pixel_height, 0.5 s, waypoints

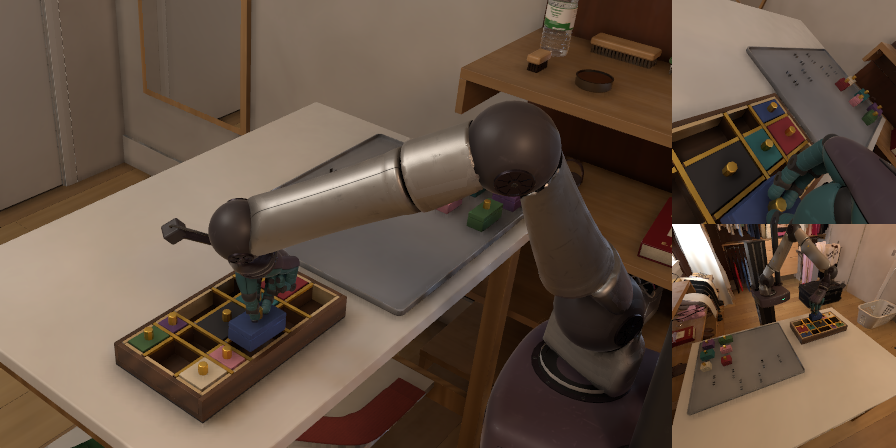R -67 781 1009, 1 100 0, 25 -1 97, 7, tips 15 35 125, 24 57 125, 6 57 126, -10 42 59, -21 40 53. Base. Camera 880, 3 53 85, 100 -6 0

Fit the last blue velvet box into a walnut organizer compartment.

R256314085500496499493t499506498i500498499m500497499r500500500l501500500 B500500500
